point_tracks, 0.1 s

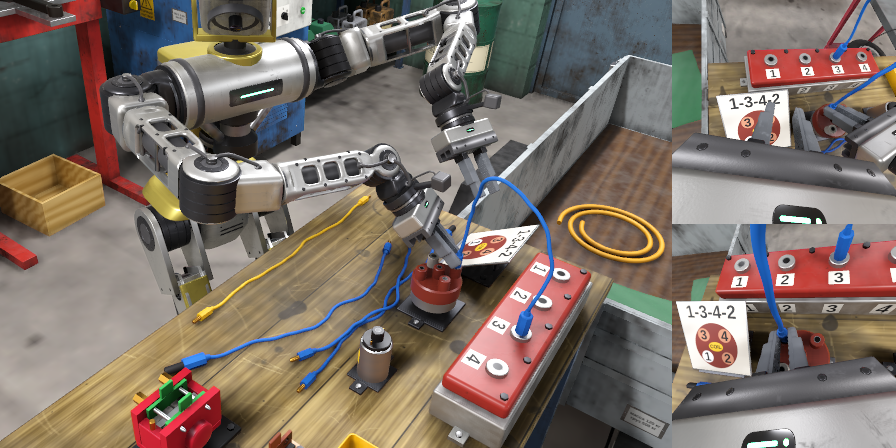R 203 57 1111, 64 74 20, -34 51 -79, 12. L 269 -63 1163, 38 92 -10, -82 28 -50, 26. Base. Camera 767, 7 -83 -56
0: (409.6, 204.0, 1.087)
1: (454.7, 250.8, 1.124)
2: (451.1, 261.1, 1.099)
10: (458.2, 127.4, 1.174)
11: (475.4, 191.2, 1.151)
12: (493.4, 184.7, 1.174)
base: (0.000, 0.000, 0.000)

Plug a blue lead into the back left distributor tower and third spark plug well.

0: (409.6, 204.0, 1.087)
1: (455.3, 249.2, 1.128)
2: (450.5, 262.8, 1.095)
10: (458.2, 127.5, 1.175)
11: (475.4, 191.3, 1.151)
12: (493.4, 184.8, 1.175)
